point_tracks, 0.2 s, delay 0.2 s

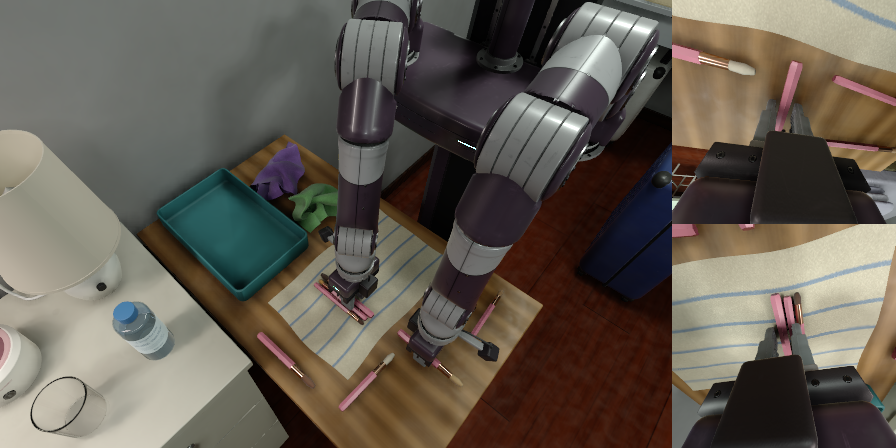R 36 153 842, 1 59 81, -68 60 -43, 23. L 174 248 780, 2 59 81, 66 -61 43, 24. Base. Camera 790, -2 -60 -80
0: (353.4, 267.2, 0.745)
1: (358.8, 289.3, 0.851)
2: (345.1, 303.3, 0.833)
10: (435.9, 327.2, 0.683)
11: (431.2, 342.7, 0.789)
12: (418.4, 359.6, 0.770)
base: (0.000, 0.000, 0.000)

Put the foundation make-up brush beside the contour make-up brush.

10: (435.0, 327.0, 0.683)
11: (429.9, 344.0, 0.788)
12: (418.9, 358.6, 0.772)
